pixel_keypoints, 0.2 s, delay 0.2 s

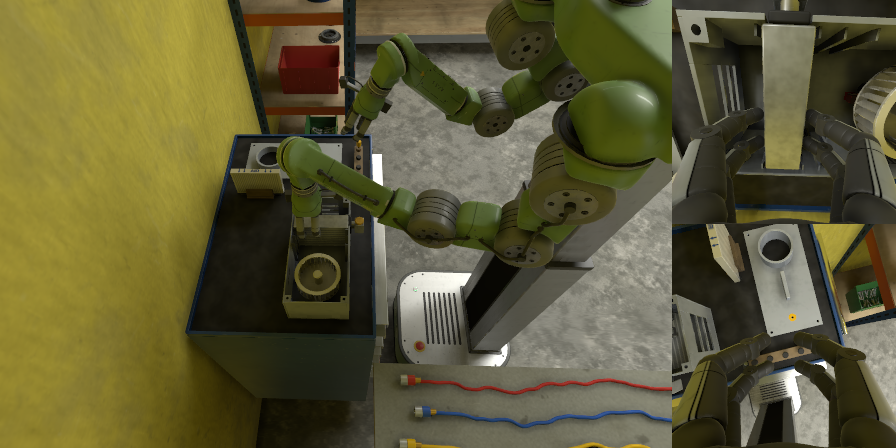R 44 -261 1066, -36 42 83, 25 -81 52, 24, tips 18 -22 146, 18 19 145, -18 20 145, -18 -20 146. L -64 -1 1015, 4 55 84, -2 84 -55, 44, tips 18 30 145, 18 -30 146, -18 -30 146, -18 30 146. Base. Camera 926, -3 -55 -83

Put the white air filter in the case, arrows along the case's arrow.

R534311500513367498517347502t500499501i500505501m500503501r500498501 L469447475472509475475474480t500502501i500499500m500499500r500502500 B500500500
